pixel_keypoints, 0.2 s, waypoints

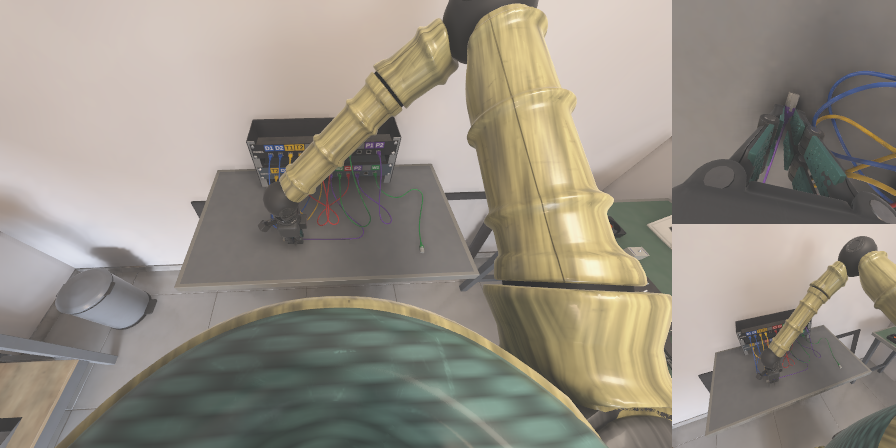R -134 43 780, -1 45 89, -2 -89 45, 12. Base. Head -3 54. Camera 675, 0 -59 -81

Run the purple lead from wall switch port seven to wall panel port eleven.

R452495474457525481458516475 B500500500
